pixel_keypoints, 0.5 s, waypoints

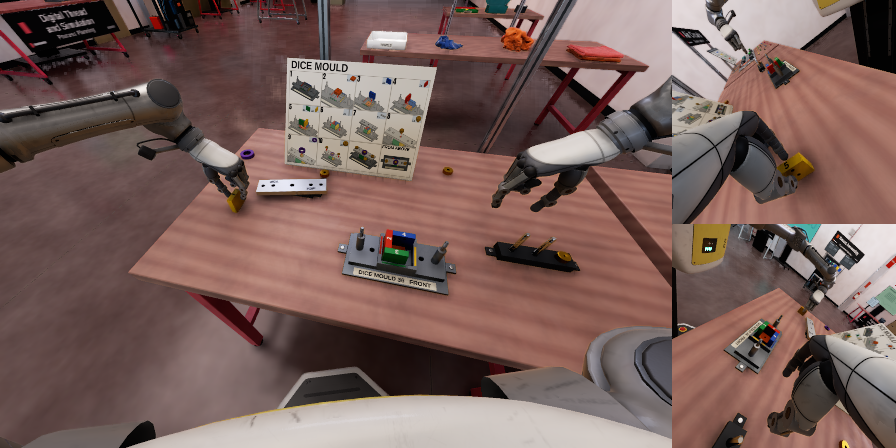R 359 -38 443, 0 65 76, -98 -15 13, 37, tips 13 14 134, 16 87 135, 7 47 80, -11 43 71. L -280 -82 621, 0 64 77, -98 -14 12, 14, tips 15 -29 134, 17 -72 136, 7 -47 80, -11 -44 71. Base. Camera 466, 0 -64 -77

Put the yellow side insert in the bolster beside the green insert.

R727388500697473499663467501t500500500i500500500m500500499r500500500 L381398498394453499403456500t501494501i500508500m500500499r500500500 B500499500
